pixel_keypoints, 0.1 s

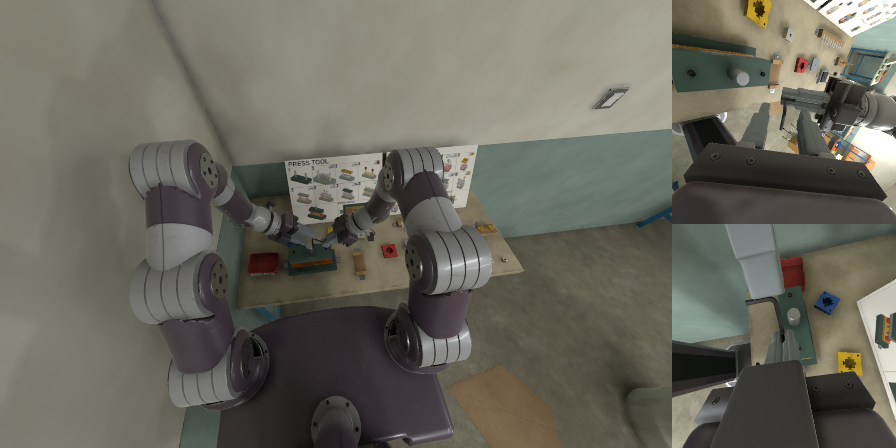R -36 65 792, -71 47 52, -13 -82 56, 5. L -94 45 744, 69 33 64, 71 -47 -53, 40. Camera 889, 0 -57 -82

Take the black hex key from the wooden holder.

R514502500489528504489523496 L445503517481513515469525515
